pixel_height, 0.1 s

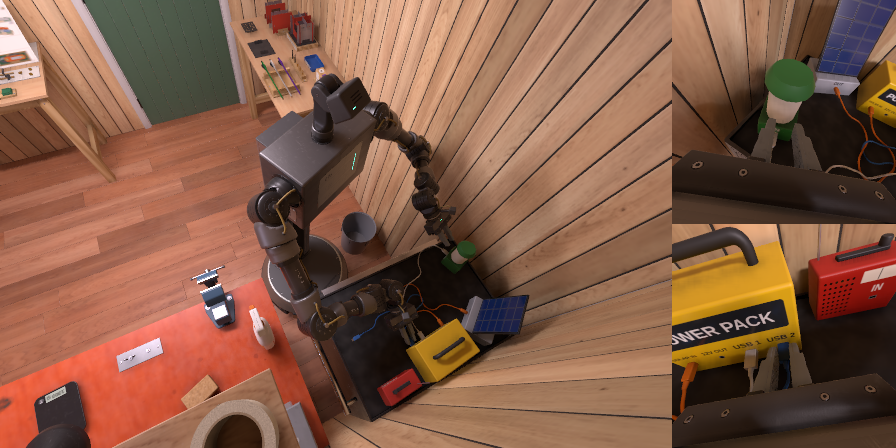R 392 1239 191, 43 53 -73, -86 0 -50, 16. L 568 1156 563, 62 57 -54, -66 -1 -75, 24. Base. Camera 1280, 8 88 47, 100 -9 0

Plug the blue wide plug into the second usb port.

R409338042500500500512 L448239125 B500500500
